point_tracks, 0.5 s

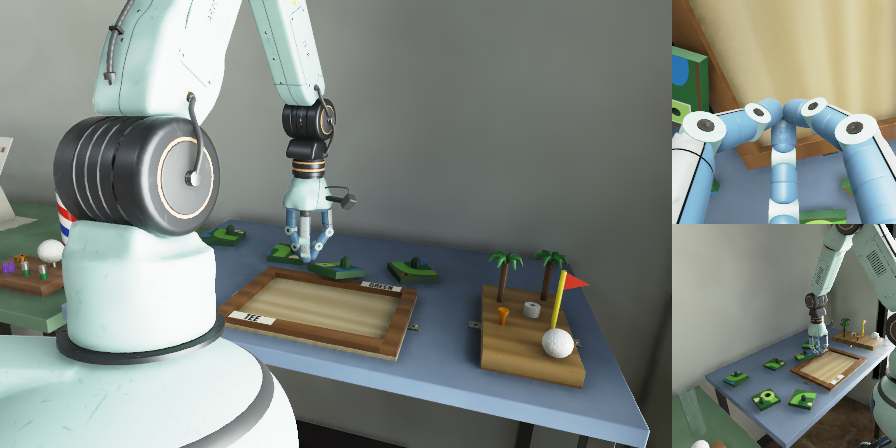R -56 55 878, -3 96 28, -89 9 -44, 1, tips 0 -10 147, 7 4 147, -7 4 147. Base. Camera 410, 4 -96 -29
0: (307.1, 190.6, 0.845)
1: (311.1, 251.2, 0.883)
2: (300.9, 252.6, 0.874)
3: (0.000, -0.010, 0.147)
4: (0.007, 0.004, 0.147)
5: (-0.007, 0.004, 0.147)
base: (0.000, 0.000, 0.000)

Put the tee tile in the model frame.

0: (342.2, 178.2, 0.941)
1: (351.5, 236.1, 0.968)
2: (322.4, 235.1, 0.949)
3: (0.000, -0.030, 0.147)
4: (0.026, 0.015, 0.146)
5: (-0.026, 0.015, 0.146)
